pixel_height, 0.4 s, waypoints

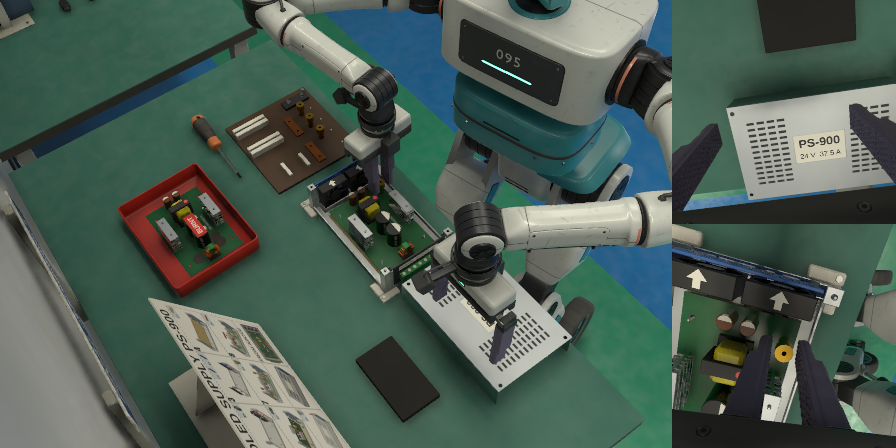R -6 1215 961, 0 100 0, 75 0 66, 24. L 123 1099 577, 0 100 0, -57 0 82, 128. Base. Camera 1267, -6 81 58, 100 8 0

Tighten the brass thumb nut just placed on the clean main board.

R379181051500389500500 L467322168
